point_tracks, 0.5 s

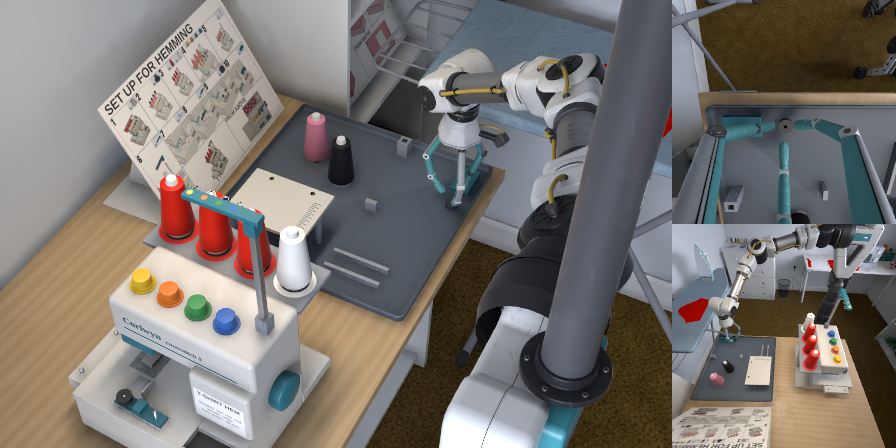R 232 -63 2045, 0 69 72, -84 39 -37, 33, tips 0 -22 200, 20 12 200, -20 11 200. Base. Camera 2243, 0 -69 -72
0: (457.6, 145.6, 1.959)
1: (462.9, 185.9, 2.055)
2: (441.5, 196.0, 2.035)
3: (0.000, -0.022, 0.200)
4: (0.020, 0.012, 0.200)
5: (-0.020, 0.011, 0.200)
base: (0.000, 0.000, 0.000)

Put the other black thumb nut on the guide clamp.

0: (455.6, 156.6, 1.975)
1: (456.3, 198.2, 2.067)
2: (445.6, 203.4, 2.057)
3: (0.000, -0.014, 0.199)
4: (0.014, 0.008, 0.199)
5: (-0.014, 0.008, 0.199)
